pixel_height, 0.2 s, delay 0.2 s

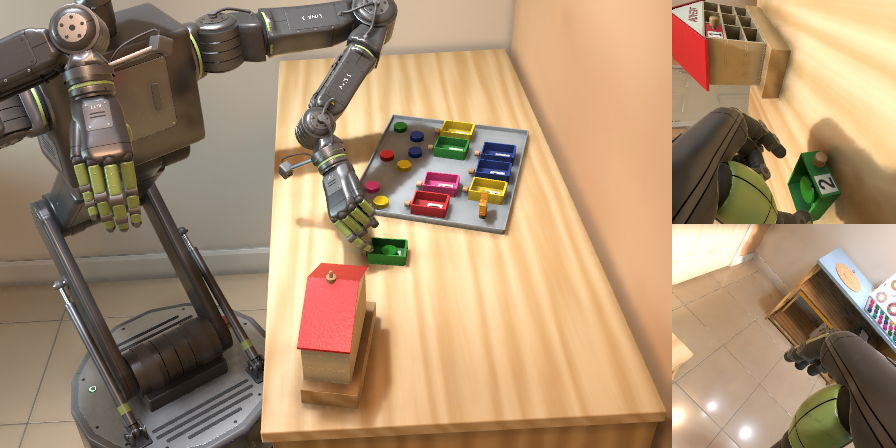R -313 640 915, 0 100 0, 28 0 -96, 96, tips 15 -12 123, 21 106 124, 4 106 125, -13 107 122, -28 104 102. L 22 950 1205, 64 76 -12, 18 0 98, 36, tips 15 -11 124, 15 -82 125, 6 -43 74, -10 -40 66, -22 -39 59. Base. Camera 1000, -3 61 79, 100 4 0

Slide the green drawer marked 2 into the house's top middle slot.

R126195360 L371245023500500500486t501489499i501512499m500500498r500499499l501499499 B500500500
